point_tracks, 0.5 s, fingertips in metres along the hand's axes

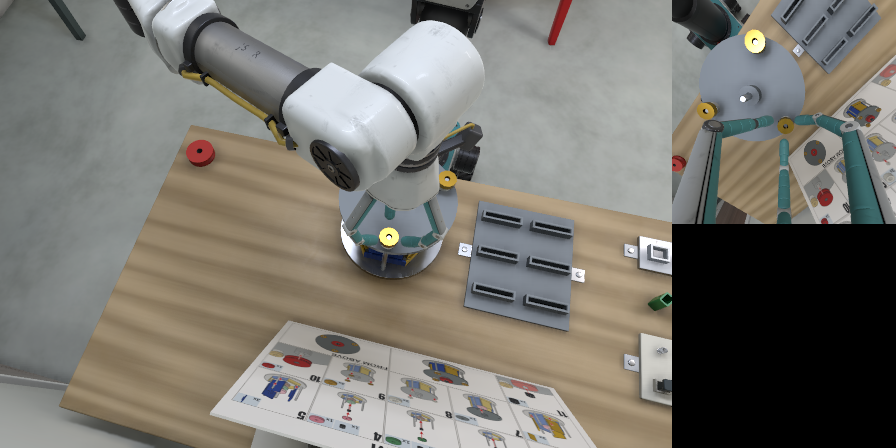R 74 9 622, 3 41 91, -6 91 -41, 37, tips 0 -25 199, 22 13 199, -22 13 199. Camera 738, -3 -41 -91
0: (397.6, 188.1, 0.513)
1: (389.0, 211.0, 0.634)
2: (388.6, 249.0, 0.611)
3 thumb: (0.000, -0.025, 0.199)
4 index: (0.022, 0.013, 0.199)
5 middle: (-0.022, 0.013, 0.199)

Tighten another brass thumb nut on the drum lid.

0: (396.5, 196.0, 0.527)
1: (387.5, 217.7, 0.647)
2: (389.3, 254.8, 0.624)
5 middle: (-0.021, 0.013, 0.199)
